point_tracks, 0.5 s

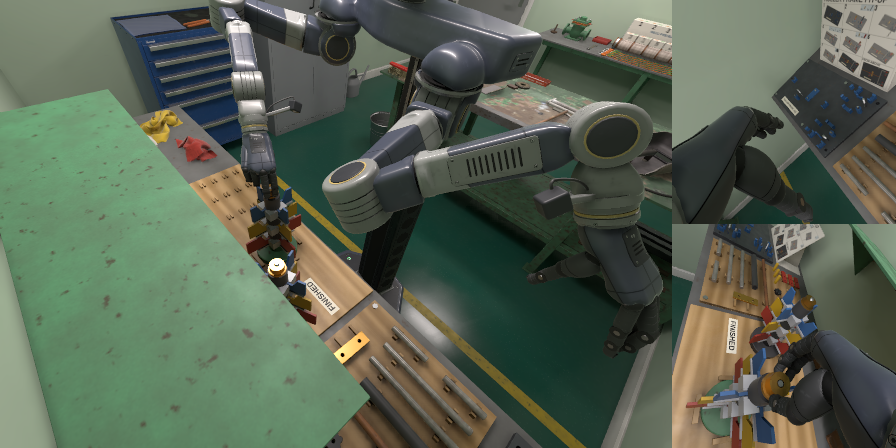R -167 -90 780, -5 68 73, 23 72 -66, 22, tips 14 26 124, 24 64 125, 6 62 125, -10 43 56, -22 42 51. L 325 119 425, -7 67 74, -51 -66 55, 96, tips 15 12 123, 21 -106 124, 4 -106 125, -13 -107 122, -28 -104 102. Base. Camera 791, 7 -67 -74
0: (263.1, 146.5, 0.693)
1: (268.1, 182.3, 0.794)
2: (269.7, 192.9, 0.767)
3: (0.014, 0.026, 0.124)
4: (0.024, 0.064, 0.125)
5: (0.006, 0.062, 0.125)
6: (-0.010, 0.043, 0.056)
7: (-0.022, 0.042, 0.051)
10: (641.2, 258.0, 0.336)
11: (534.7, 277.5, 0.457)
12: (613.9, 346.2, 0.393)
13: (0.015, 0.012, 0.123)
14: (0.021, -0.106, 0.124)
15: (0.004, -0.106, 0.125)
16: (-0.013, -0.107, 0.122)
17: (-0.028, -0.104, 0.102)
base: (0.000, 0.000, 0.000)

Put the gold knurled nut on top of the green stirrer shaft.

0: (263.8, 146.2, 0.695)
1: (271.5, 184.3, 0.790)
2: (266.6, 190.6, 0.772)
3: (0.019, 0.050, 0.117)
4: (0.021, 0.050, 0.120)
5: (0.006, 0.054, 0.121)
6: (-0.010, 0.043, 0.055)
7: (-0.021, 0.041, 0.051)
10: (641.8, 258.2, 0.336)
11: (535.0, 277.6, 0.456)
12: (614.4, 346.5, 0.392)
